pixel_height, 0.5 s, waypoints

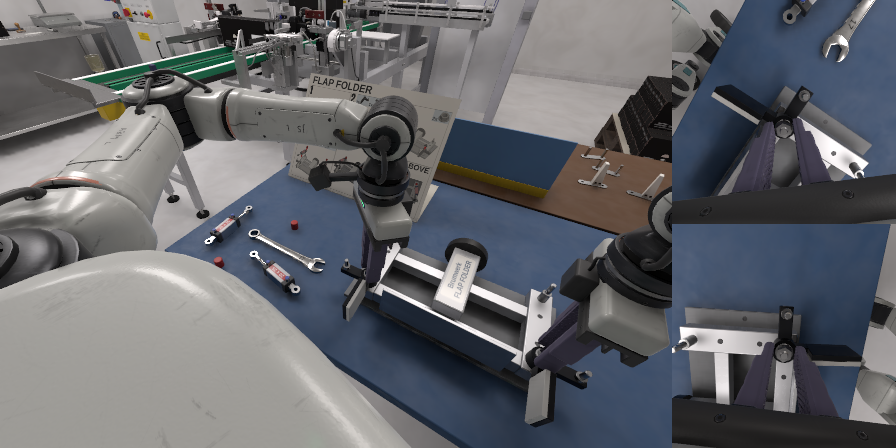R 300 397 169, 0 100 0, -59 0 -81, 26. L 62 396 318, 0 100 0, -18 0 98, 23. Base. Camera 482, 0 67 74, 100 0 0

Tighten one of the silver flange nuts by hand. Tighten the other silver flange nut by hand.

R549351085500466500498 L370268086500466500501
